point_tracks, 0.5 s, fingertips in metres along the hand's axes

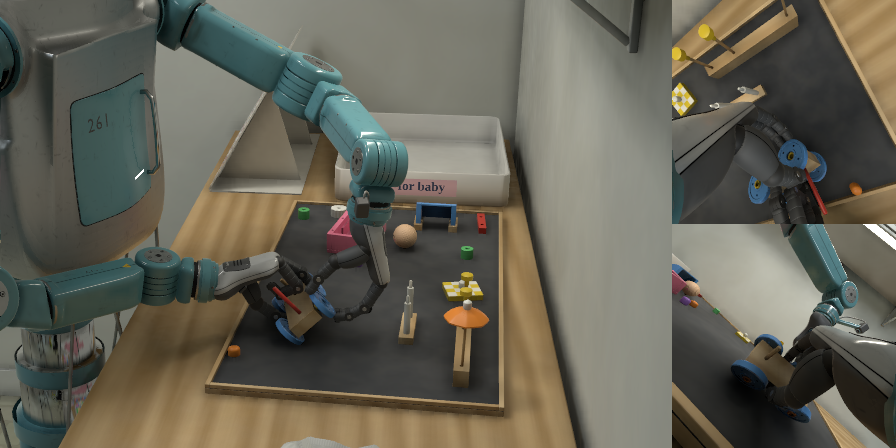R -57 124 1697, 68 64 36, 72 -68 -16, 26, tips 15 20 124, 15 77 125, 6 45 63. L -9 115 1656, -73 66 16, -67 -65 -37, 44, tips 15 -12 125, 24 -70 125, 7 -71 126. Base. Camera 791, 1 -93 -37
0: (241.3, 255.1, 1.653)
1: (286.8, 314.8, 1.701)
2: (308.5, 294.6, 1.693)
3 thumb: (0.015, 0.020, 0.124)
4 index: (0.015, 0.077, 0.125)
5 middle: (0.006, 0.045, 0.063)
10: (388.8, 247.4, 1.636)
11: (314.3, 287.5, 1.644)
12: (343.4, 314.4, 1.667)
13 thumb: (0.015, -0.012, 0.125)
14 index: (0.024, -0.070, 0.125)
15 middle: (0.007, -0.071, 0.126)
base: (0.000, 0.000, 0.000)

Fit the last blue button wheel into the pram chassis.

0: (241.3, 256.6, 1.654)
1: (289.9, 313.3, 1.700)
2: (304.8, 299.6, 1.695)
3 thumb: (0.016, 0.036, 0.121)
4 index: (0.017, 0.055, 0.120)
5 middle: (0.006, 0.046, 0.063)
10: (386.4, 249.9, 1.638)
11: (311.4, 289.5, 1.645)
12: (341.6, 317.3, 1.669)
13 thumb: (0.015, -0.011, 0.125)
14 index: (0.024, -0.071, 0.125)
15 middle: (0.007, -0.072, 0.125)
